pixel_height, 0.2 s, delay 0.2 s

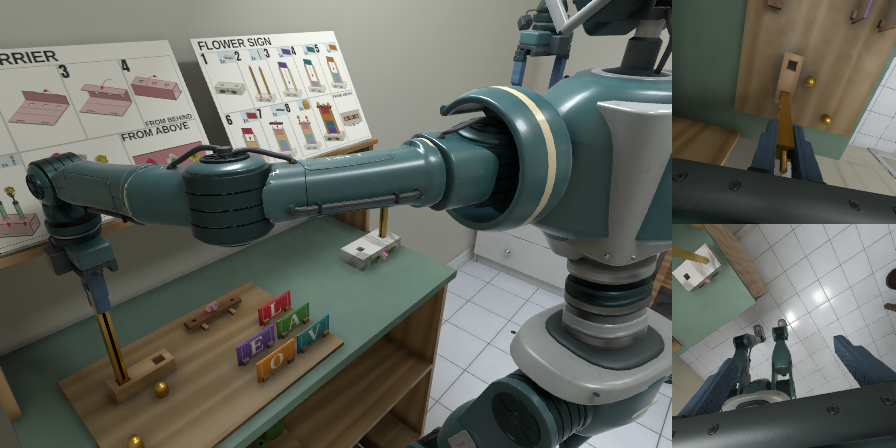R 447 174 981, 0 100 0, 89 0 45, 110. L -371 426 537, 0 100 0, 75 0 -66, 16. Base. Camera 639, 0 47 88, 100 -1 0

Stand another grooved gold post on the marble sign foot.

L096292228500500500485
